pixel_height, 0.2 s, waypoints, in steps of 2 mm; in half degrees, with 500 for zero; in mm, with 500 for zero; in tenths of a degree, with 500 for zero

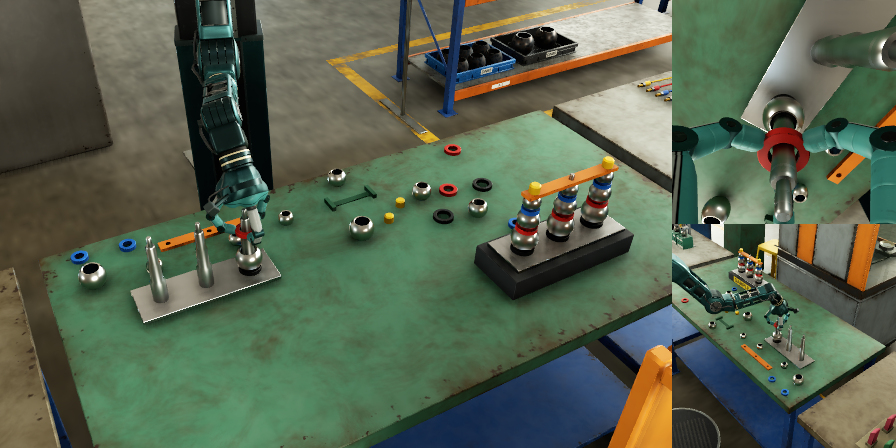R -182 880 1093, 0 100 0, -49 0 87, 36, tips 0 -27 136, 23 13 135, -23 13 135. Base. Camera 1806, 0 62 79, 100 0 0

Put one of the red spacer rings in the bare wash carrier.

R246241452500500500485t500506498i491493495m509493495
